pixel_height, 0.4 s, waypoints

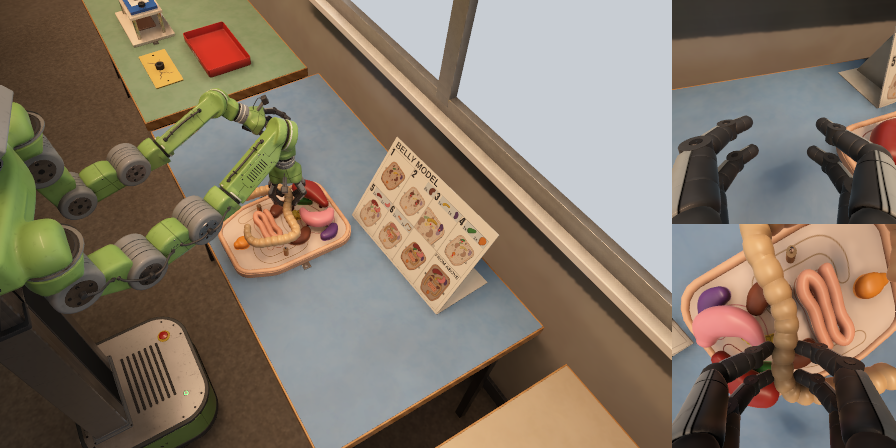R -146 1194 1015, -1 100 -1, -100 -1 -7, 19, tips 19 -17 145, 18 18 146, -18 18 146, -18 -18 146. L -168 1178 1286, 80 59 16, 19 0 -98, 70, tips 18 43 147, 18 -43 147, -18 -38 147, -18 36 147. Base. Camera 1316, 0 79 61, 100 0 0

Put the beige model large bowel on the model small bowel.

R281199089500465500485t500529484i500458473m500459475r500541476 L285130139500500500499t500500500i500500500m500499500r500500500 B500500500
